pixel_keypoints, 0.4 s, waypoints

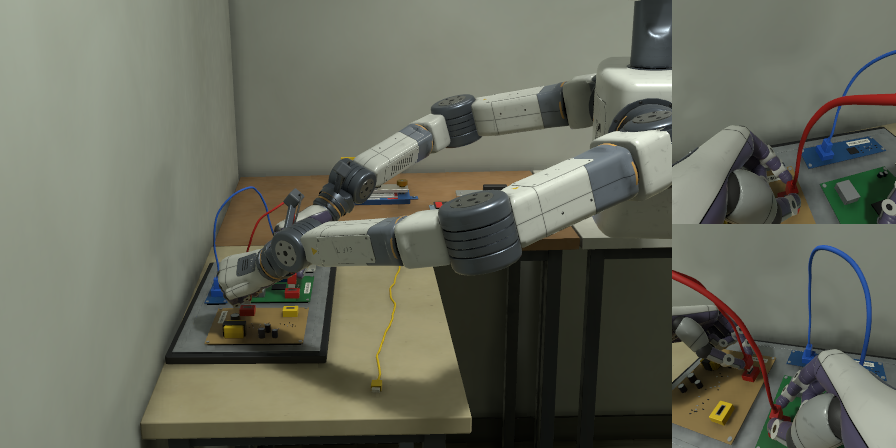R -80 86 1753, -4 91 -40, -100 -3 2, 4, tips 15 33 125, 16 60 126, 6 45 64, -10 42 57, -22 41 52. L -155 115 1667, 2 50 86, 100 3 -4, 4, tips 15 -34 124, 16 -61 126, 6 -45 65, -10 -43 57, -21 -41 52. Base. Camera 678, -3 -95 -30

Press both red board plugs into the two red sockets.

R456482499460572500450572500t501508498i501491497m500500500r500500500l500500500 L402547502415599500405600500t501494499i501506498m500500500r500500499l500500500 B500500500
